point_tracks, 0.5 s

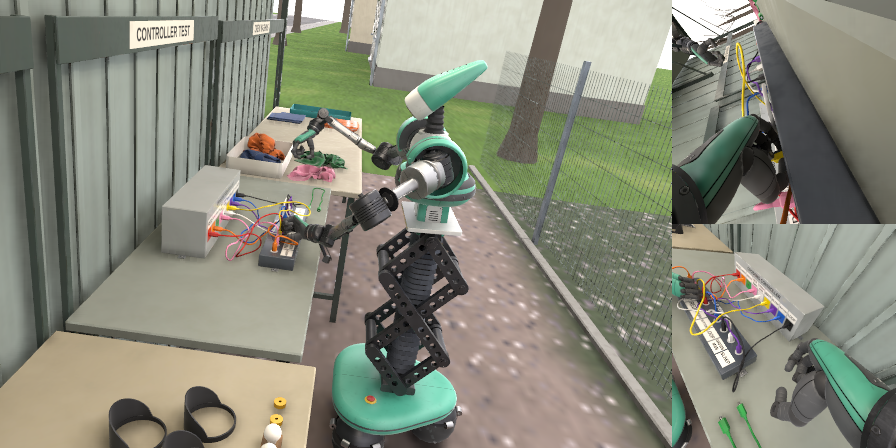R -142 -279 2340, 1 99 11, -88 6 -46, 14, tips 17 26 106, 17 68 108, 7 43 74, -10 40 66, -21 39 59. L -217 39 1932, -98 17 4, 5 46 -89, 1, tips 16 -35 106, 18 -59 108, 7 -44 66, -10 -42 58, -22 -41 52. Base. Camera 1646, 13 -92 -36
0: (301.9, 131.3, 2.327)
1: (306.0, 159.1, 2.348)
2: (298.8, 159.2, 2.332)
3: (0.017, 0.026, 0.106)
4: (0.017, 0.068, 0.108)
5: (0.007, 0.043, 0.074)
6: (-0.010, 0.040, 0.066)
7: (-0.021, 0.039, 0.059)
10: (307.5, 228.2, 1.928)
11: (274.6, 235.3, 1.923)
12: (275.0, 232.5, 1.942)
13: (0.016, -0.035, 0.106)
14: (0.018, -0.059, 0.108)
15: (0.007, -0.044, 0.066)
16: (-0.010, -0.042, 0.058)
17: (-0.022, -0.041, 0.052)
base: (0.000, 0.000, 0.000)

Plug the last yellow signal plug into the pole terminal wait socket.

0: (302.1, 131.2, 2.327)
1: (306.1, 159.0, 2.348)
2: (299.0, 159.1, 2.332)
6: (-0.010, 0.040, 0.065)
10: (307.8, 228.1, 1.928)
11: (274.8, 235.9, 1.917)
12: (275.3, 231.4, 1.947)
13: (0.018, -0.026, 0.106)
14: (0.018, -0.066, 0.108)
15: (0.006, -0.044, 0.074)
16: (-0.010, -0.040, 0.066)
17: (-0.021, -0.039, 0.060)
